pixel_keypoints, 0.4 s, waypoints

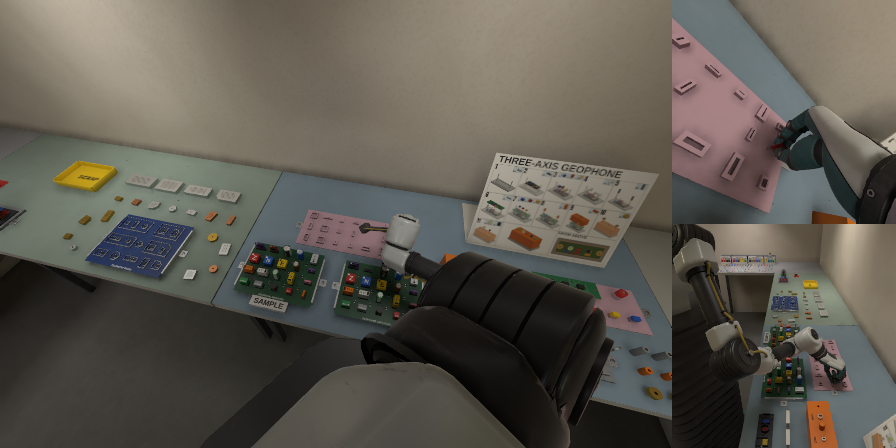R 211 48 867, 18 59 79, 22 -81 55, 0, tips 15 41 124, 23 55 126, 6 56 125, -10 40 63, -21 39 56. Base. Head -41 52. Camera 737, 0 -62 -78

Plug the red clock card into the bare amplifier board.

R562483489562521487562510493t501513495i499493498m500495497r500500496l500501497 B500500500
